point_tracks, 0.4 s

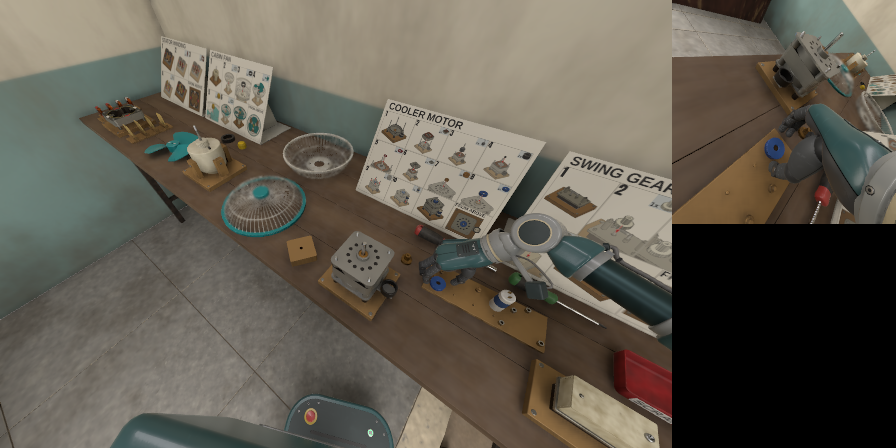R 257 136 572, -1 63 78, -98 -15 12, 50, tips 15 14 124, 24 79 126, 6 79 126, -10 40 66, -21 40 59. Base. Camera 560, 0 -65 -76
0: (460.5, 252.2, 0.479)
1: (454.6, 280.8, 0.568)
2: (425.2, 275.6, 0.576)
3: (0.015, 0.014, 0.124)
4: (0.024, 0.079, 0.126)
5: (0.006, 0.079, 0.126)
6: (-0.010, 0.040, 0.066)
7: (-0.021, 0.040, 0.059)
base: (0.000, 0.000, 0.000)

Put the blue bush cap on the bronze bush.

0: (457.5, 255.7, 0.491)
1: (452.3, 284.2, 0.578)
2: (423.5, 279.1, 0.586)
3: (0.015, 0.015, 0.124)
